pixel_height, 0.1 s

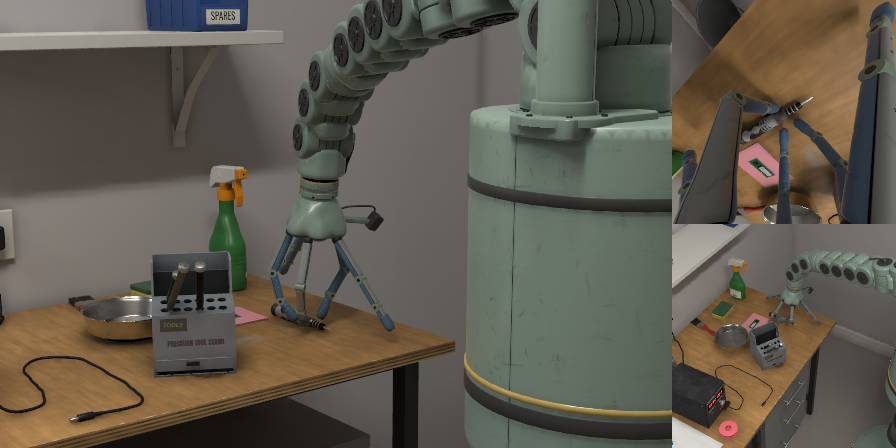R -43 472 1707, -8 99 11, -79 0 -62, 32, tips 0 -22 191, 138 -45 165, 13 18 191, -13 18 191, -138 -45 165. Camera 494, 0 19 98, 100 0 0

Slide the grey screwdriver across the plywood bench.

R309320013501500500501t500500500i500500500m501500500r500500500l500500500
